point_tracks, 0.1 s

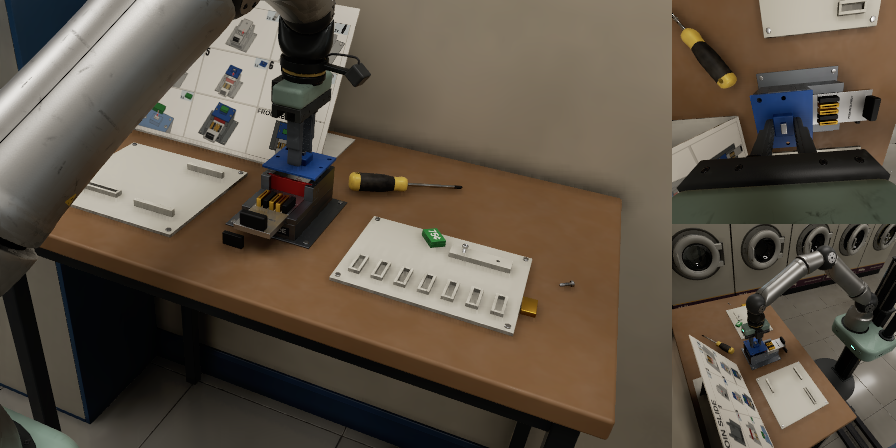R -56 -111 976, -8 85 52, -38 46 -80, 27. Camera 513, 7 -85 -52
0: (303.1, 76.6, 0.914)
1: (305.5, 146.2, 0.995)
2: (292.5, 157.3, 0.957)

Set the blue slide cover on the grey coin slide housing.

0: (302.4, 77.9, 0.914)
1: (301.3, 150.5, 0.985)
2: (295.7, 155.4, 0.969)
